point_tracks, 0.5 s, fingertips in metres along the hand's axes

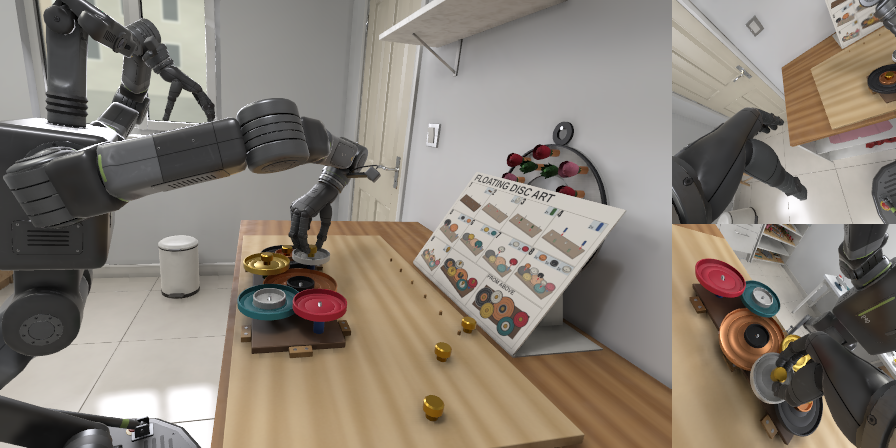R -55 48 807, -7 96 27, -76 13 -64, 22, tips 15 27 124, 24 64 125, 7 64 126, -10 40 66, -22 39 60. L -414 -297 1020, -7 96 27, -89 7 -46, 96, tips 15 12 123, 21 -106 124, 4 -106 125, -13 -107 122, -28 -104 102. Base. Camera 372, 7 -96 -27
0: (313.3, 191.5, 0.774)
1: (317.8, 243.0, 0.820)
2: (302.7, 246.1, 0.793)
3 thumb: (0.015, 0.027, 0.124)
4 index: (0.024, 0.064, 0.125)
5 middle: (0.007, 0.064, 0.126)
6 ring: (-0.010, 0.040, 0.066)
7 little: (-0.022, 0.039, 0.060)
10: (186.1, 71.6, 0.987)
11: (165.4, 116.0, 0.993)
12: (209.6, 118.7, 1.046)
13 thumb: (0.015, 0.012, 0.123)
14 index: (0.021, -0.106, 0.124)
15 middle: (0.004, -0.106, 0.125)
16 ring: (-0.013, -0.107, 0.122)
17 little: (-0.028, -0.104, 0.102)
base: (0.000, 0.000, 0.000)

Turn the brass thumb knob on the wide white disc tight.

0: (313.1, 192.1, 0.773)
1: (315.3, 246.0, 0.802)
2: (305.8, 244.3, 0.809)
3 thumb: (0.017, 0.048, 0.118)
4 index: (0.022, 0.054, 0.122)
5 middle: (0.006, 0.053, 0.121)
6 ring: (-0.010, 0.040, 0.061)
7 little: (-0.020, 0.039, 0.056)
10: (186.1, 71.8, 0.987)
11: (165.4, 116.2, 0.993)
12: (209.6, 118.9, 1.046)
